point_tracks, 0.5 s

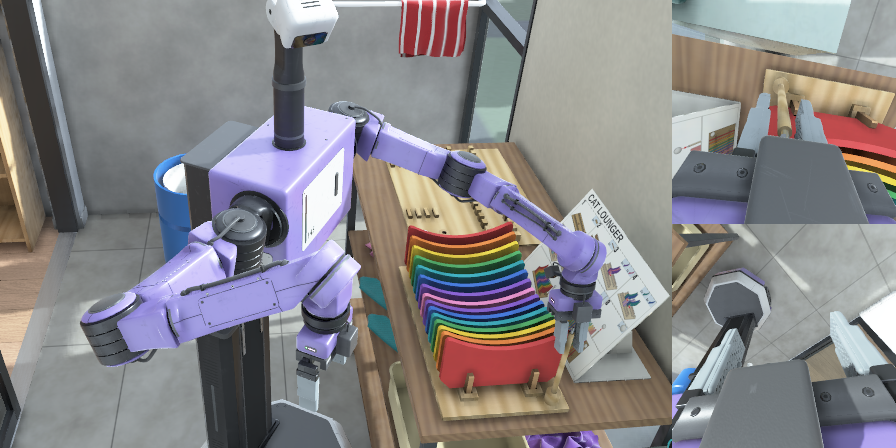R -19 237 1079, -3 81 59, -41 52 -75, 94. L 489 254 1470, 0 93 36, -99 4 -11, 30. Base. Camera 1244, 4 -81 -59
0: (324.4, 320.0, 1.008)
1: (337.5, 352.2, 1.121)
2: (306.3, 403.3, 1.036)
10: (575.0, 292.7, 1.427)
11: (556.6, 344.8, 1.468)
12: (579.3, 343.3, 1.473)
base: (0.000, 0.000, 0.000)

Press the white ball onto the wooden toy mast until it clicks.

0: (324.7, 320.1, 1.008)
1: (337.8, 352.3, 1.121)
2: (306.6, 403.4, 1.036)
10: (578.8, 281.9, 1.410)
11: (559.9, 334.8, 1.450)
12: (582.9, 333.4, 1.456)
